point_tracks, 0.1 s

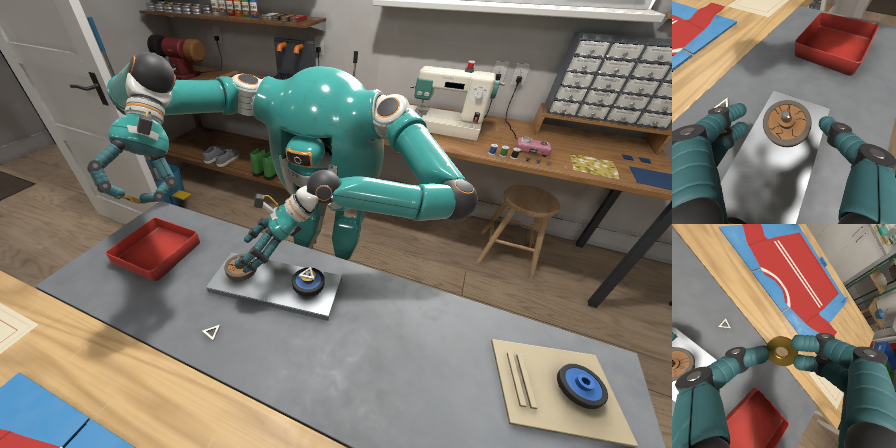R -359 -41 553, -11 99 -12, -77 -16 -62, 23, tips 0 -24 130, 12 15 130, -12 17 130. L -203 60 733, -76 58 28, -12 -55 82, 80, tips 0 48 145, 12 -49 147, -12 -49 147. Base. Camera 617, 1 -77 -64
0: (140.2, 133.2, 0.567)
1: (141.9, 201.8, 0.566)
2: (112.9, 196.8, 0.539)
3: (0.000, -0.024, 0.130)
4: (0.012, 0.015, 0.130)
5: (-0.012, 0.017, 0.130)
10: (283.8, 218.3, 0.699)
11: (248.5, 236.3, 0.774)
12: (243.8, 263.5, 0.691)
13: (0.000, 0.048, 0.145)
14: (0.012, -0.049, 0.147)
15: (-0.012, -0.049, 0.147)
base: (0.000, 0.000, 0.000)

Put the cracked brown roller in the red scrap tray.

0: (140.4, 133.3, 0.567)
1: (137.2, 201.0, 0.561)
2: (118.3, 197.8, 0.544)
3: (0.000, -0.016, 0.126)
4: (0.012, 0.012, 0.128)
5: (-0.012, 0.012, 0.128)
10: (280.5, 225.6, 0.711)
11: (246.1, 242.2, 0.787)
12: (241.1, 270.5, 0.702)
13: (0.000, 0.050, 0.145)
